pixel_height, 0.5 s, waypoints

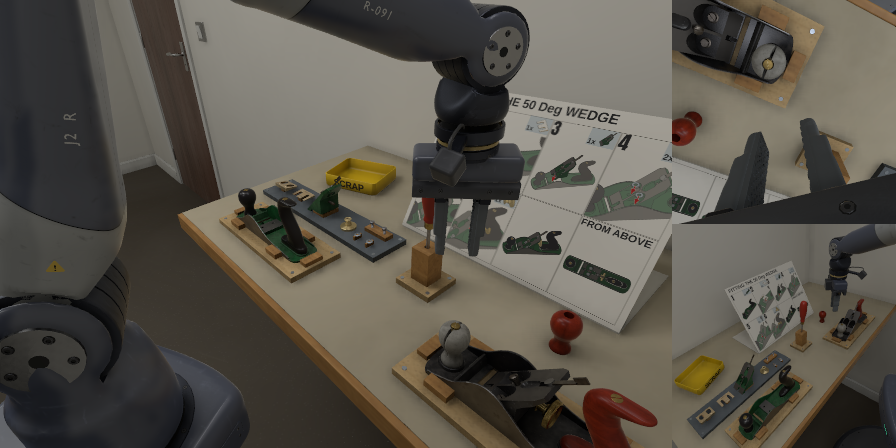R 128 287 420, 0 100 1, -98 0 18, 28. Base. Camera 464, -3 51 86, 100 7 0

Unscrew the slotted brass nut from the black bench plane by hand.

R457285137499549500497
